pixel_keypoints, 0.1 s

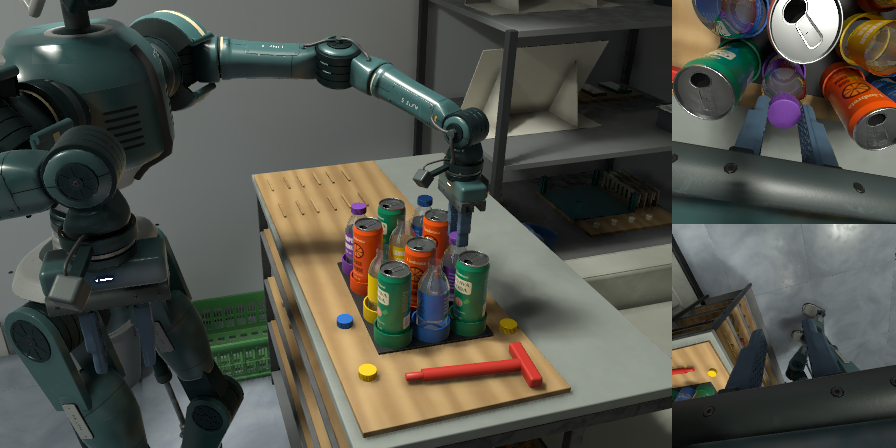R -216 134 681, 2 89 46, -97 13 -20, 36. L 226 21 1231, 2 89 46, -23 -45 86, 30. Base. Camera 763, -2 -89 -46

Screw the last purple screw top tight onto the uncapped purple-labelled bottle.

L625432504618515494621523514
